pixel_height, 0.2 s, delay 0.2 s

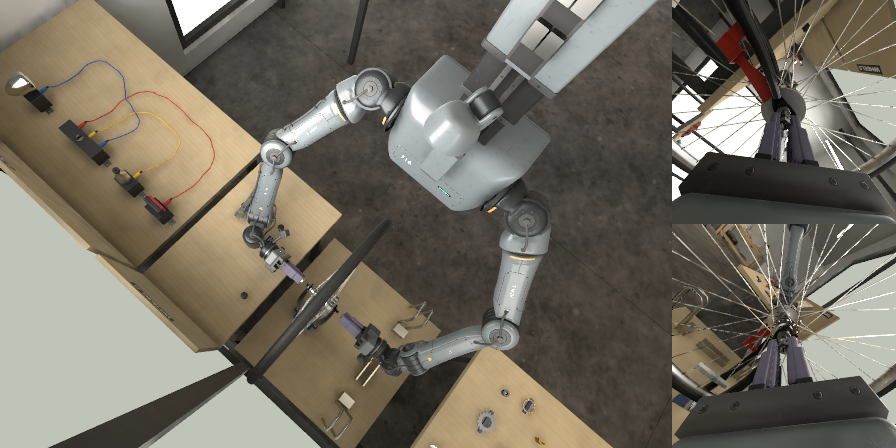R 33 1359 203, 76 0 -65, -28 -91 -32, 14. L 186 1358 70, -76 0 65, -44 -75 -50, 14. Base. Camera 1458, 11 95 28, 99 -11 0

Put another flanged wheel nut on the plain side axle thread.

R301279099500500500486 L342316100500500500486 B500500500
